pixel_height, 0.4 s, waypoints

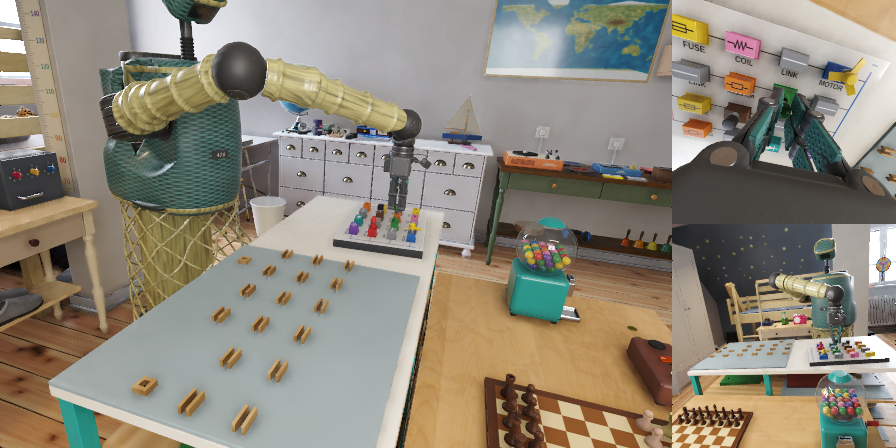R 200 337 1131, -1 100 0, -27 0 -96, 13. Base. Camera 441, 2 34 94, 100 -5 0

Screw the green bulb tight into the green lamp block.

R395208086500500500496 B500500500
